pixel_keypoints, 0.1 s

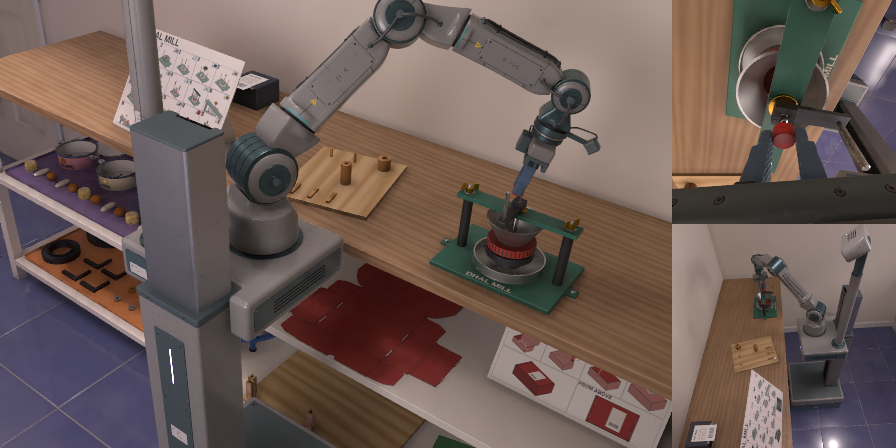R 379 -78 1507, -29 77 57, -29 50 -82, 23. Base. Camera 929, 4 -84 -53

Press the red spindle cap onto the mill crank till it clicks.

R710372499684441493683448505 B500500500
